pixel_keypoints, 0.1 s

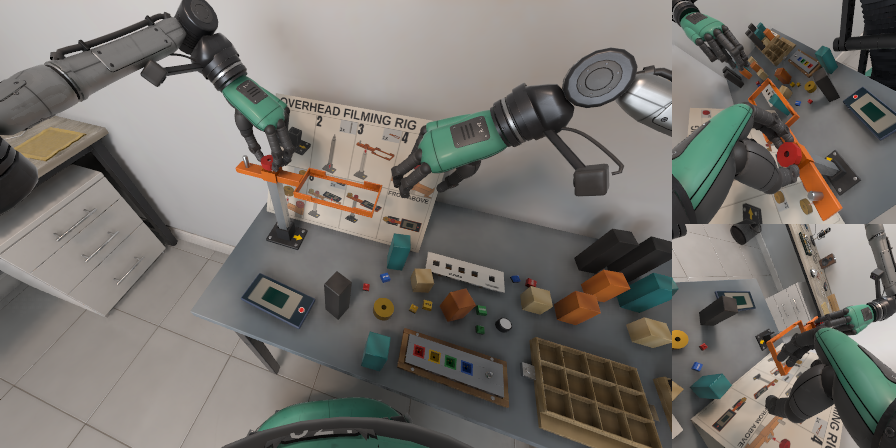R 144 -60 439, -7 34 94, -99 5 -9, 48, tips 15 16 124, 23 78 126, 6 79 125, -10 40 66, -21 40 59. L -127 -124 514, 1 63 78, -88 -37 31, 27, tips 14 -25 124, 24 -67 125, 6 -67 126, -10 -42 58, -22 -41 53. Base. Head -5 46. Camera 565, 1 -63 -78

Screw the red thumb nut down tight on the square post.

R624374500608442500566444499t500500500i500500500m500500500r500500499l500500500 L420311505429398504438411501t500499500i500501500m500501500r500500500l500500500 B500500500
